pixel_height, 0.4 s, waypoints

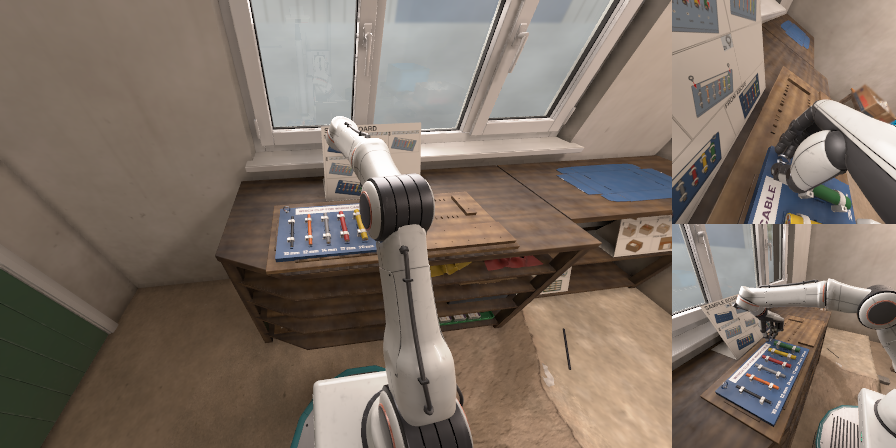R 153 512 714, 1 100 0, 100 -1 1, 18, tips 21 46 176, 30 85 178, 6 86 177, -14 57 94, -30 56 85. Base. Head -7 42. Camera 578, 0 67 74, 100 0 0

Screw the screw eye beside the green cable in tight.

R374197068t500500500i501500500m499500501r500500500l501500500 E500500
